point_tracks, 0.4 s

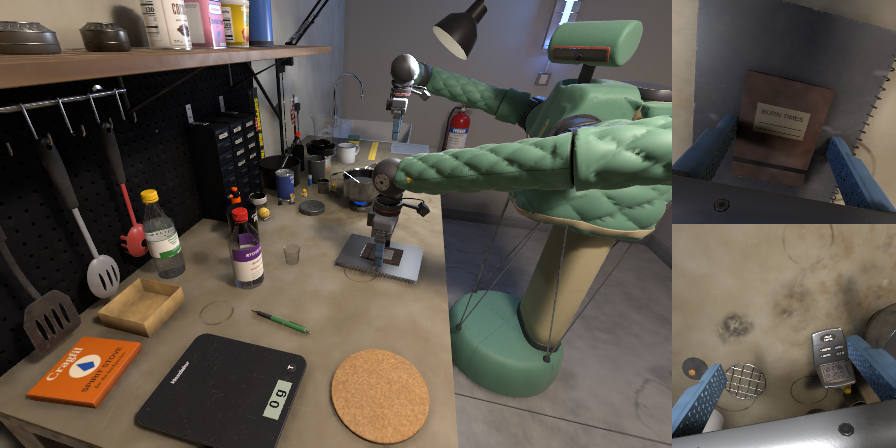R 220 -332 1152, -2 86 50, -25 48 -84, 110. L 122 73 833, -2 86 50, -34 47 -82, 82. Camera 506, 2 -86 -50
0: (399.6, 96.4, 1.091)
1: (397.1, 127.4, 1.206)
2: (394.0, 136.1, 1.097)
10: (386.3, 210.3, 0.773)
11: (377.0, 261.7, 0.792)
12: (385.7, 240.7, 0.875)

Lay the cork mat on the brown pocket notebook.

0: (399.6, 96.4, 1.091)
1: (397.2, 127.4, 1.206)
2: (394.0, 136.2, 1.097)
10: (387.7, 200.6, 0.737)
11: (378.2, 252.1, 0.764)
12: (384.4, 235.6, 0.831)
